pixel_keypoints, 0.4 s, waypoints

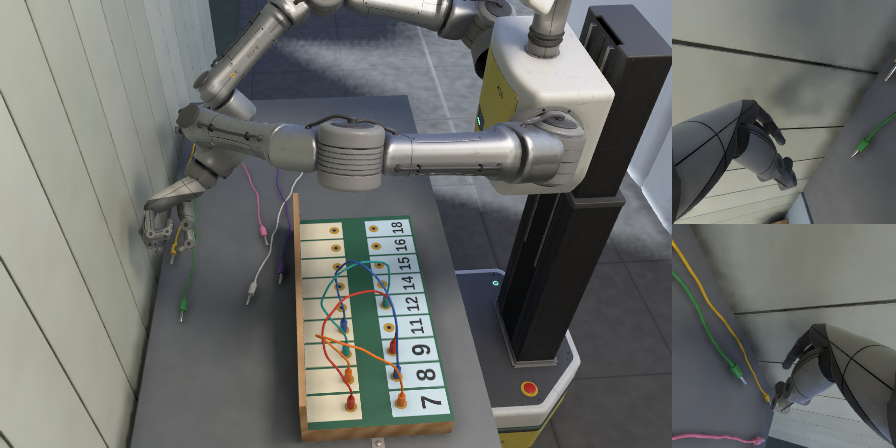R -351 -239 1595, -7 0 100, -100 1 -7, 11, tips 16 31 122, 18 70 124, 7 47 80, -11 43 71. L -322 54 1194, 0 100 0, 100 0 7, 11, tips 17 -31 122, 18 -71 124, 7 -47 80, -11 -43 71. Base. Camera 1056, 0 -71 -71

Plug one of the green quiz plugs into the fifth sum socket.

R362393542374401539363401539t500500500i500500499m500500500r500500500 L347534592353619591342619592t501500500i500500500m500500500r500500499 B500500500
